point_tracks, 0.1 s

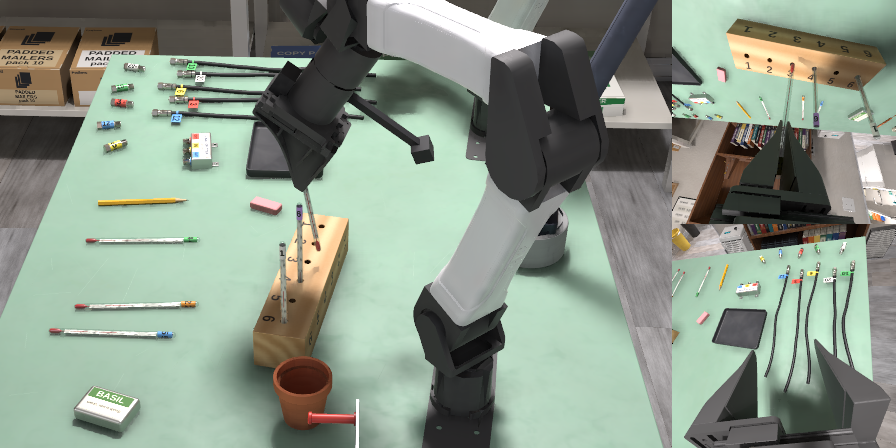R 8 -305 1704, -72 68 15, -30 -49 82, 75. L -37 -50 1273, -51 61 61, -26 56 -78, 6. Camera 856, 1 -82 -57
0: (396.9, -31.9, 1.687)
1: (349.8, 34.8, 1.665)
2: (331.2, 13.9, 1.743)
10: (357.4, 108.9, 1.200)
11: (299.9, 185.6, 1.263)
12: (306.2, 173.6, 1.283)

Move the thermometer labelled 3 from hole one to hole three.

10: (357.5, 113.7, 1.203)
11: (300.6, 189.1, 1.267)
12: (305.9, 178.8, 1.284)
